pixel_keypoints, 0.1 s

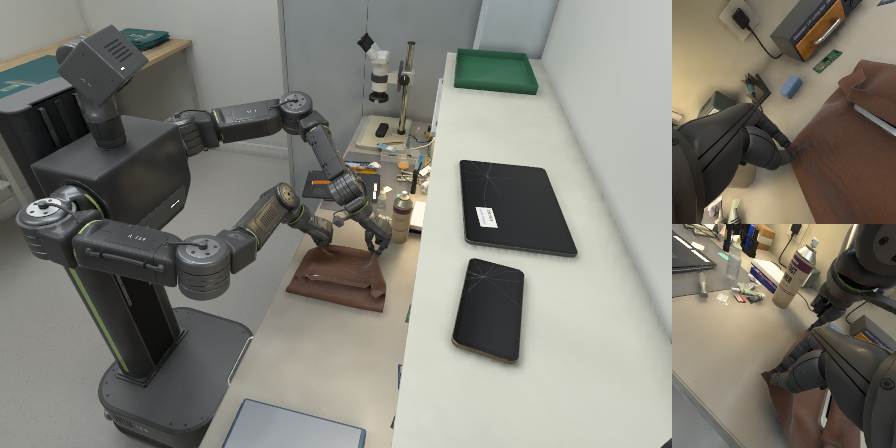R -39 51 1121, 2 67 75, 100 1 -3, 0, tips 14 31 105, 14 43 106, 5 37 56, -8 34 51, -18 33 46. L 109 76 1093, -1 78 62, -95 -20 24, 0, tips 12 -30 105, 14 -43 105, 5 -38 53, -8 -35 47, -18 -35 43. Base. Camera 1525, 1 -78 -62

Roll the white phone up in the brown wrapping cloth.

R477477449475524453483524453t501517494i503483492m500500498r500500498l500500499 L542484446t503483494i503517493m500500500r499499500l500501501 B500500500
